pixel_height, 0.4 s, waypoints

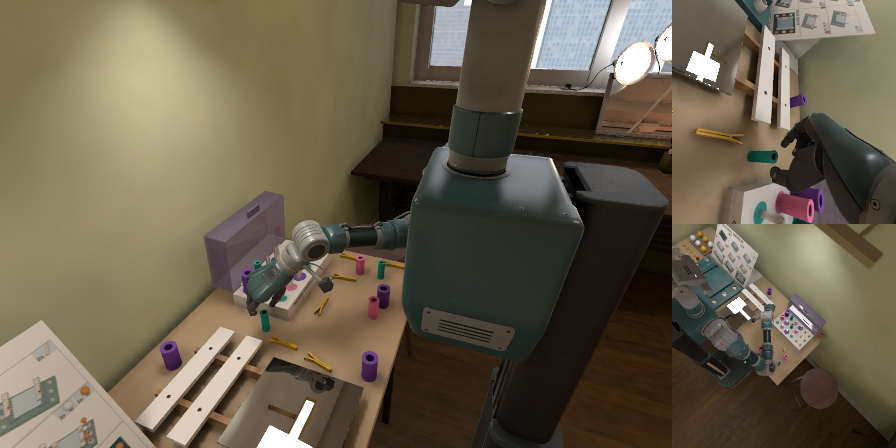R -182 611 662, -25 92 32, -79 0 -62, 20, tips 15 23 124, 15 72 125, 6 43 74, -10 40 66, -21 39 59. Base. Camera 687, 0 49 87, 100 1 0

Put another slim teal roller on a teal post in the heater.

R264313055500500500495t500504500i500496500m500500500l500500500 B500500500
